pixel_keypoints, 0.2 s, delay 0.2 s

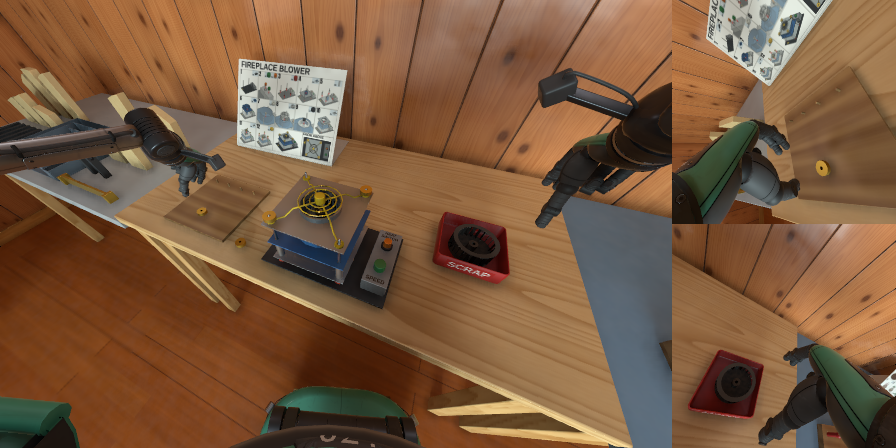R 350 -40 367, 1 66 75, 63 -59 51, 96, tips 15 -12 123, 23 106 124, 6 106 126, -10 40 66, -22 39 60. L -384 -103 595, -42 64 65, -3 71 -71, 45, tips 15 -17 124, 23 -77 125, 6 -77 125, -10 -40 66, -21 -39 60. Base. Head 4 41. Camera 481, -1 -66 -75

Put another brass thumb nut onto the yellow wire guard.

R779354501706491501716436501t500500500i500500500m500501500r500500500l500500500 L332397503351466534363445516t500498500i500502500m500503500r500500499l501500500 B500500500
